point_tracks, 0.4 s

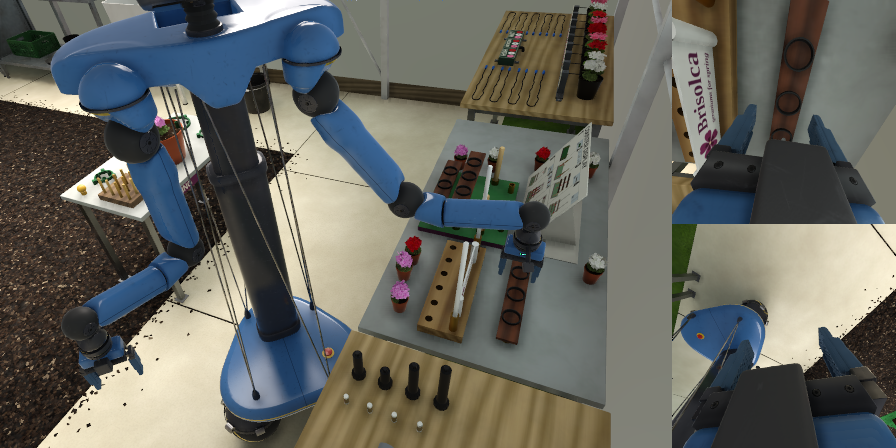R -562 392 1183, 8 75 66, -93 29 -22, 94. L 508 136 1281, 10 69 71, 91 23 -35, 75. Base. Camera 1097, -8 -75 -66
0: (98.5, 348.1, 1.104)
1: (140.5, 366.5, 1.196)
2: (94.8, 382.5, 1.171)
10: (524.7, 243.4, 1.195)
11: (534.6, 276.3, 1.264)
12: (498.8, 267.3, 1.297)
base: (0.000, 0.000, 0.000)

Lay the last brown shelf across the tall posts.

0: (98.4, 348.1, 1.104)
1: (140.4, 366.4, 1.196)
2: (94.8, 382.5, 1.171)
10: (527.3, 248.9, 1.208)
11: (537.0, 283.6, 1.271)
12: (501.3, 274.7, 1.305)
